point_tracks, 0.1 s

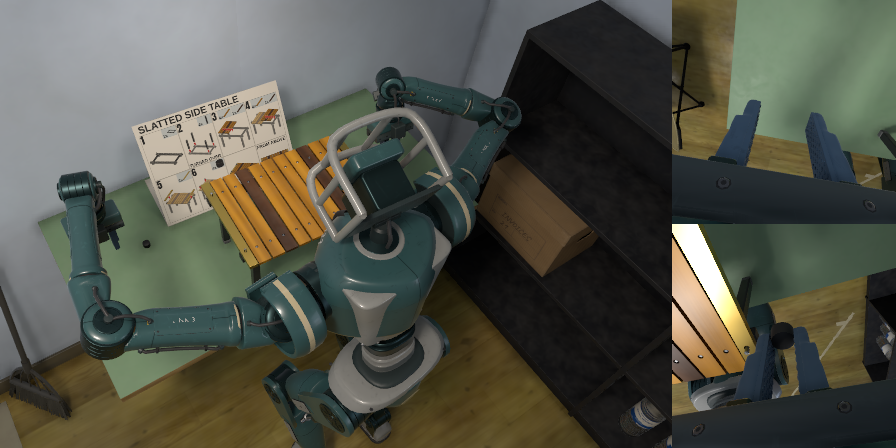R 140 -176 1543, 6 74 67, 85 -39 35, 19. L -516 54 1328, -7 59 80, 83 -41 37, 42. Base. Camera 1416, 7 -58 -81
0: (389.1, 114.9, 1.462)
1: (382.9, 157.4, 1.536)
2: (395.3, 152.1, 1.549)
10: (89.1, 214.8, 1.232)
11: (116.5, 241.5, 1.340)
12: (89.2, 253.2, 1.316)
base: (0.000, 0.000, 0.000)

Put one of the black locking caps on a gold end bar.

0: (385.1, 125.6, 1.424)
1: (382.0, 167.7, 1.500)
2: (388.6, 164.9, 1.507)
10: (89.1, 214.8, 1.232)
11: (116.5, 241.5, 1.340)
12: (89.3, 253.2, 1.317)
